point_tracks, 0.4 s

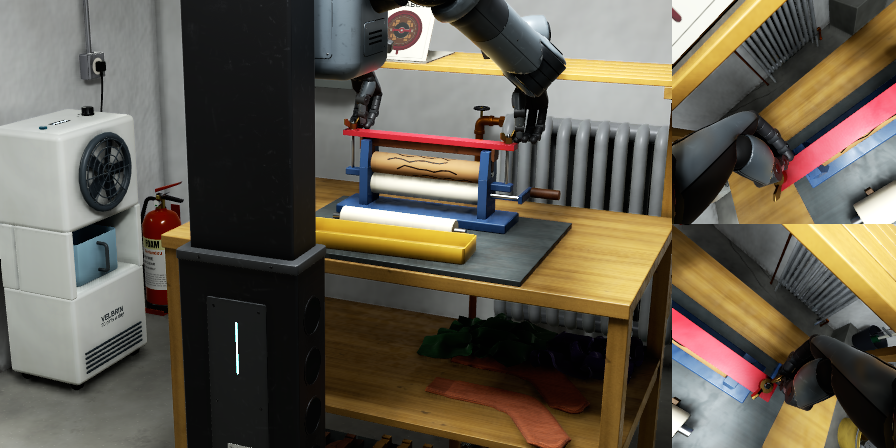R 390 -185 2211, -17 98 -8, 39 15 91, 0, tips 18 53 116, 24 55 123, 6 48 121, -13 52 121. L 63 -230 2358, -17 98 -8, -39 -14 -91, 0, tips 16 -51 118, 24 -54 124, 6 -57 124, -13 -50 119. Base. Camera 673, 0 -96 -29
0: (527.7, 81.2, 2.221)
1: (517.7, 135.0, 2.201)
2: (519.9, 137.1, 2.220)
3: (0.018, 0.053, 0.116)
4: (0.024, 0.055, 0.123)
5: (0.006, 0.048, 0.121)
6: (-0.013, 0.052, 0.121)
10: (371.6, 70.3, 2.368)
11: (361.0, 120.6, 2.349)
12: (364.2, 122.7, 2.367)
13: (0.016, -0.051, 0.118)
14: (0.024, -0.054, 0.124)
15: (0.006, -0.057, 0.124)
16: (-0.013, -0.050, 0.119)
base: (0.000, 0.000, 0.000)

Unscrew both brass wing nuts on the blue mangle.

0: (527.8, 77.8, 2.216)
1: (517.6, 132.6, 2.197)
2: (523.2, 135.0, 2.241)
3: (0.017, 0.022, 0.124)
4: (0.026, 0.071, 0.125)
5: (0.006, 0.071, 0.125)
6: (-0.015, 0.072, 0.121)
10: (371.4, 67.0, 2.363)
11: (363.1, 119.1, 2.357)
12: (366.4, 120.1, 2.375)
13: (0.017, -0.034, 0.122)
14: (0.025, -0.062, 0.124)
15: (0.006, -0.067, 0.124)
16: (-0.015, -0.067, 0.122)
